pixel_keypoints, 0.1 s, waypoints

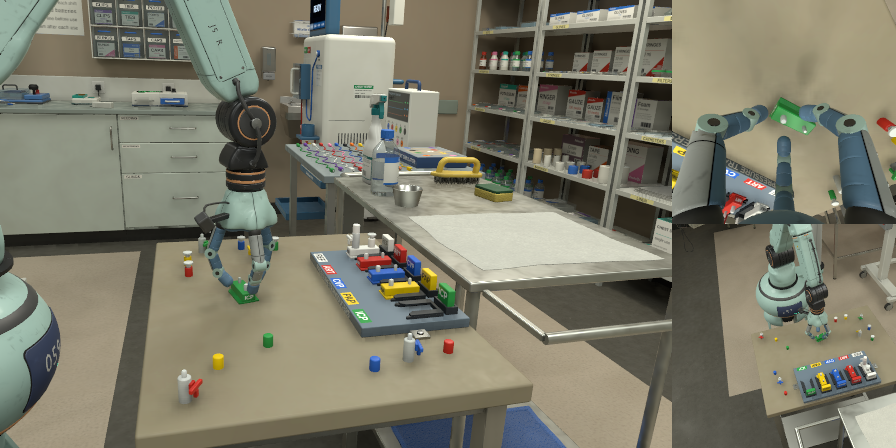R -144 87 887, -4 96 29, -47 -27 84, 42, tips 0 -29 146, 25 14 147, -25 14 146. Base. Camera 374, 4 -96 -28

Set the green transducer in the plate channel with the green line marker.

R409485505418603502404581507t500499500i500500500m500500500 B499500500
